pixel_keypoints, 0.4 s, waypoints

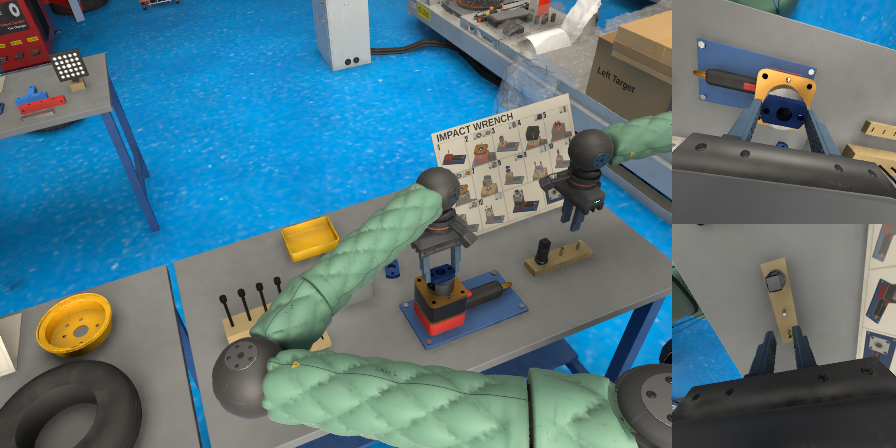R 561 -5 1278, 9 74 67, -35 -61 71, 24. L 227 102 1159, 15 81 56, -93 30 -20, 59. Camera 1035, -9 -74 -67

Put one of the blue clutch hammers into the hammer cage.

R742436501738504501726487501 L605512492589580503617565501
